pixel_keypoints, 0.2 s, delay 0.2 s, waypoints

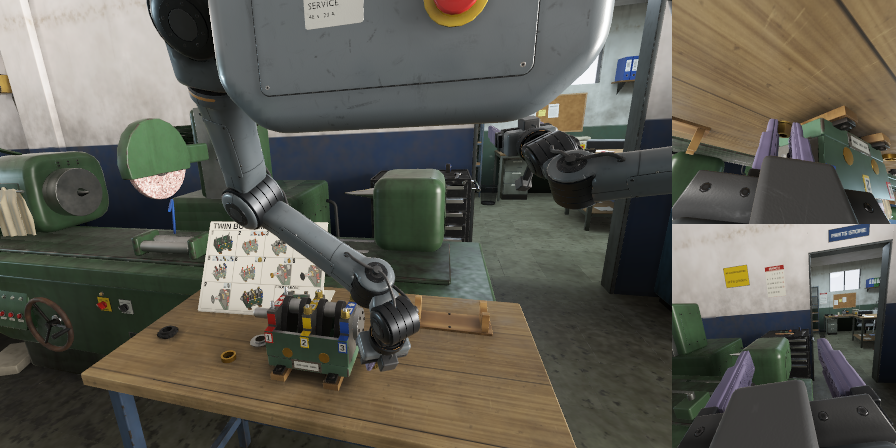R 414 -222 826, 10 -46 88, 98 -11 -17, 80. L 85 302 773, -8 64 76, -98 10 -20, 16. Base. Camera 1370, -5 -96 -28

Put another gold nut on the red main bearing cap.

R693378500652363500697353500 L536623435522664445532662442 B500500500
